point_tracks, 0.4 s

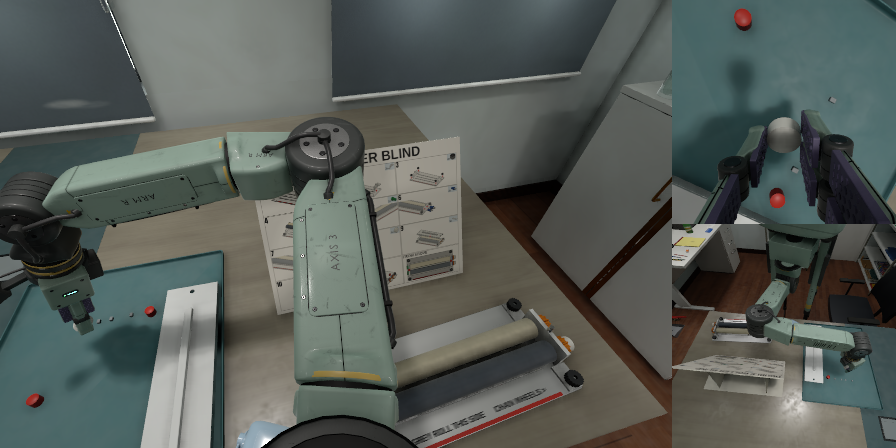R -435 159 548, -27 72 64, -67 -62 42, 25. Base. Head 2 45. Camera 1347, 0 -71 -70
0: (60.3, 272.1, 0.472)
1: (84.2, 326.1, 0.539)
2: (75.1, 306.5, 0.558)
base: (0.000, 0.000, 0.000)
head: (0.031, 0.780)

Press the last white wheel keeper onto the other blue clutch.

0: (74.9, 279.1, 0.455)
1: (98.5, 325.3, 0.532)
2: (86.5, 321.8, 0.531)
head: (0.033, 0.781)
